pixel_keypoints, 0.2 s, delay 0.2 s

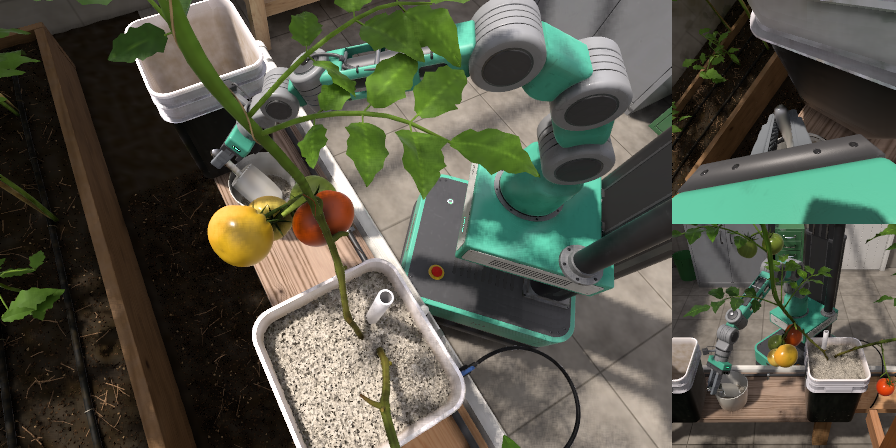R -268 -154 853, -64 31 70, 24 -78 57, 21. Camera 886, 3 -42 -91

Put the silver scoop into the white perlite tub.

R409370523381419518390396526
